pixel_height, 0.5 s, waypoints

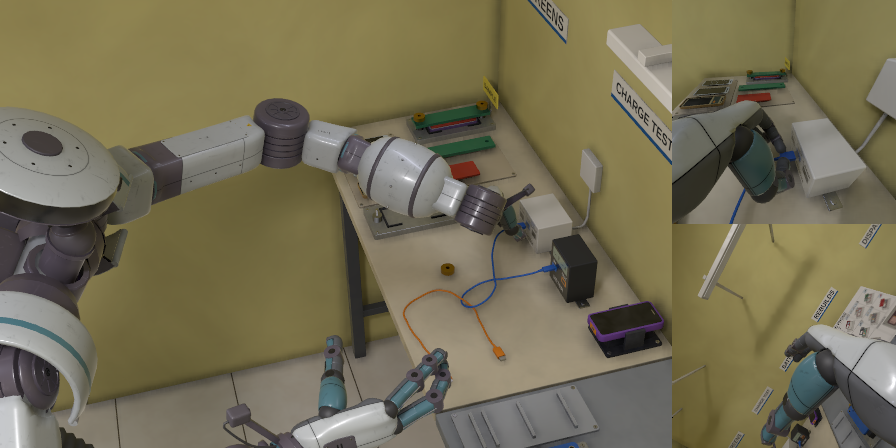R -4 981 944, 33 -8 94, 94 -6 -34, 119, tips 21 -14 152, 30 130 154, 6 130 155. L 291 1444 1753, 50 85 16, 29 1 -96, 2, tips 25 -40 133, 27 -70 136, 9 -56 79. Base. Camera 1483, -4 63 78, 100 7 0

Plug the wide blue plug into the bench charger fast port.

R384355502 L516227038500500500498t503475487i505524483m500500500 B500500500
